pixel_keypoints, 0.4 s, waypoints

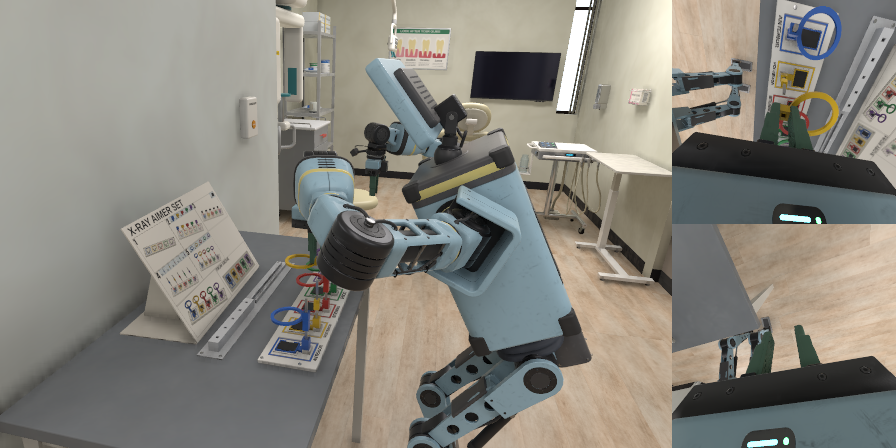R 136 -119 1639, -3 94 33, 28 -31 91, 30. L -40 76 1021, -3 94 34, -96 -12 25, 13. Base. Camera 605, 3 -94 -33

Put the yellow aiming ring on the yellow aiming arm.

R538401500 L481487497475562494484564498 B500500500
